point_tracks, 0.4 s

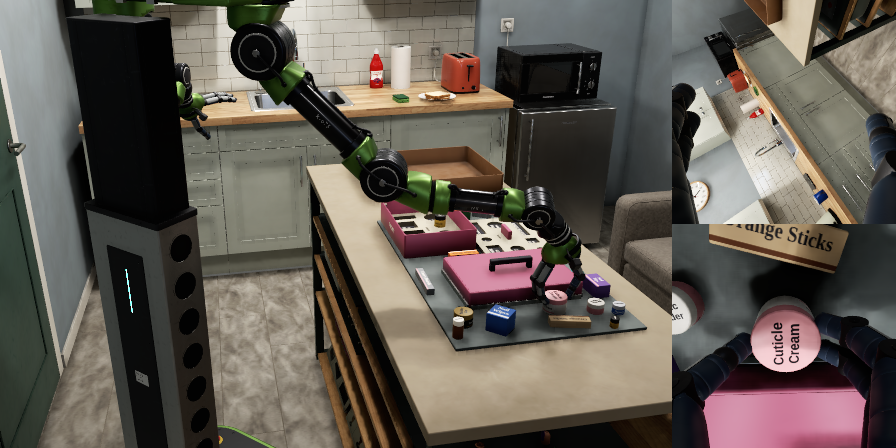R 516 166 1627, 2 93 38, -97 10 -20, 46, tips 0 -31 145, 12 31 147, -12 31 146. L -373 -341 2211, 60 15 78, -56 78 28, 126, tips 0 75 145, 12 -74 147, -12 -74 147. Base. Camera 827, -2 -93 -38
0: (560.7, 247.0, 1.582)
1: (568.1, 292.2, 1.633)
2: (542.5, 295.5, 1.620)
3: (0.000, -0.031, 0.145)
4: (0.012, 0.031, 0.147)
5: (-0.012, 0.031, 0.146)
10: (188.7, 105.0, 2.117)
11: (205.9, 134.6, 2.232)
12: (229.6, 96.9, 2.191)
13: (0.000, 0.075, 0.145)
14: (0.012, -0.074, 0.147)
15: (-0.012, -0.074, 0.147)
base: (0.000, 0.000, 0.000)

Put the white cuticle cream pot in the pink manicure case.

0: (558.2, 217.8, 1.574)
1: (562.5, 264.4, 1.625)
2: (543.1, 267.0, 1.613)
3: (0.000, -0.023, 0.144)
4: (0.012, 0.025, 0.146)
5: (-0.012, 0.024, 0.145)
10: (188.7, 105.0, 2.118)
11: (205.9, 134.6, 2.232)
12: (229.5, 96.9, 2.191)
